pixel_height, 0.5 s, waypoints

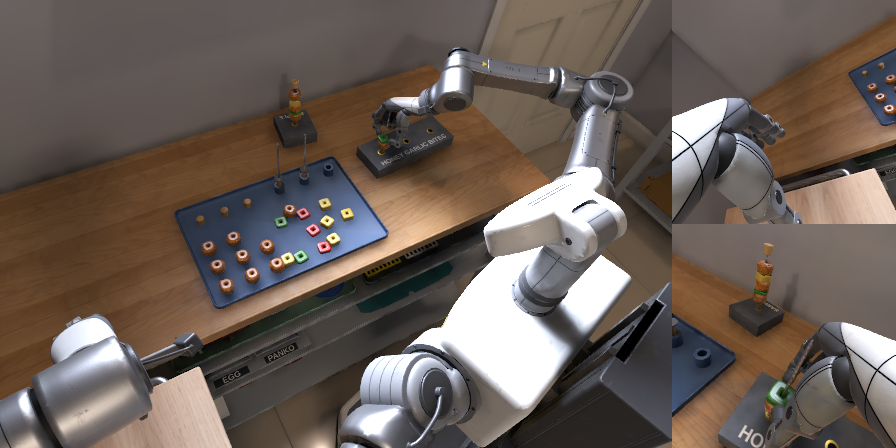R 182 882 930, -26 94 -20, -65 -1 76, 15, tips 16 28 122, 18 72 123, 7 47 73, -11 45 65. L -239 643 223, 0 100 0, 69 0 -72, 104, tips 9 10 133, 25 -112 135, 6 -113 135, -11 -113 131. Camera 967, 5 80 59, 100 -6 0

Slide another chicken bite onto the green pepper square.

R386125128500500500506t499496500i499504500m500500505r500499504 L119370324500500500500
